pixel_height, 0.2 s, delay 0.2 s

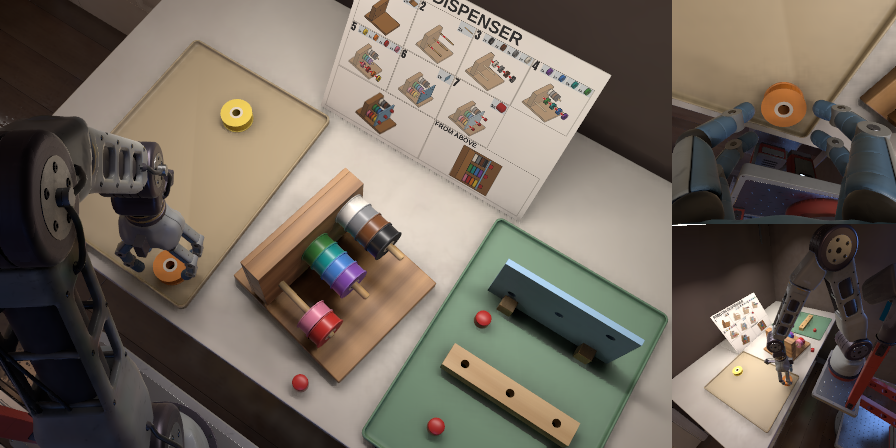R -286 1065 366, -3 99 -16, 99 0 -17, 60, tips 18 -38 146, 18 38 146, -18 38 146, -18 -38 146. Base. Camera 1124, -1 93 37, 100 1 0

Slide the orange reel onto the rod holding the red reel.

R169265026500500500486t500508500i500492500m500494500r500508500
